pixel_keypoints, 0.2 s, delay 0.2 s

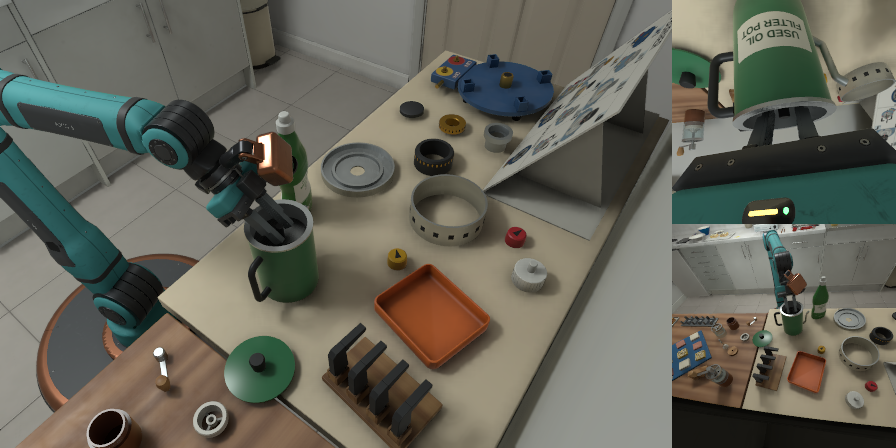R -95 9 830, 65 66 38, 35 -71 61, 28. Base. Camera 765, -5 -67 -74

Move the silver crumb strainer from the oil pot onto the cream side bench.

R393435500440516507448498493
